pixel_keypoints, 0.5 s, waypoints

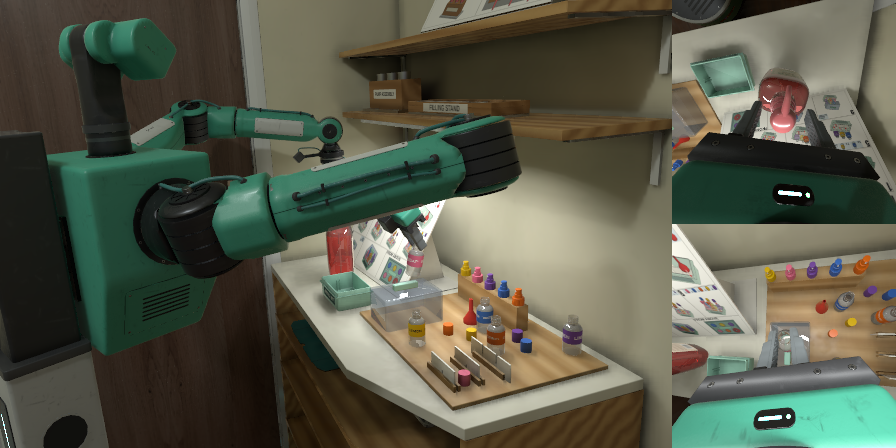R 182 41 1217, 49 68 54, 49 29 -82, 18. L -3 -53 1527, 7 97 25, 3 -25 97, 64. Base. Camera 1347, -6 -97 -25

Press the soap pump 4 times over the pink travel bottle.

R516452581528502581537509590 L493376490496438478497442503
